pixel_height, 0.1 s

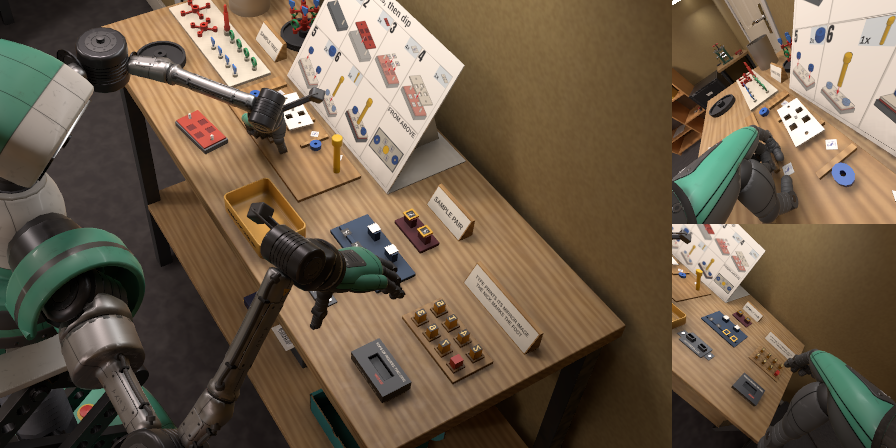R 32 1030 770, 0 100 0, 79 0 61, 96, tips 15 -12 123, 21 106 124, 4 106 125, -13 107 122, -28 104 102. L -103 1281 1368, 16 99 6, 34 0 -94, 12, tips 17 -28 107, 18 -66 108, 6 -44 74, -10 -40 66, -21 -39 60. Base. Camera 1292, 1 75 67, 100 -1 0

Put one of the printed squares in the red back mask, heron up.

R349301262 L277144002t500501499i500500500m500500500r500500500l500500501 B500500500
